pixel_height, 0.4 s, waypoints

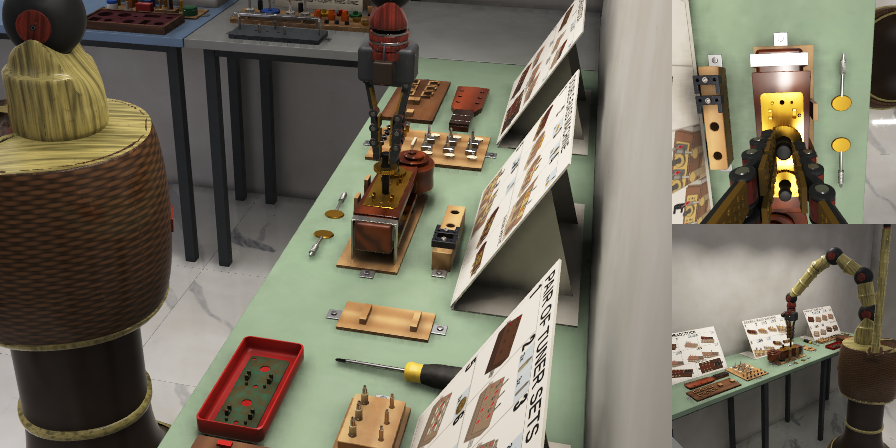R 83 608 1421, 0 100 0, -97 0 25, 16. Camera 779, 0 47 88, 100 0 0

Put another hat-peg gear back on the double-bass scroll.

R385166135500500500485
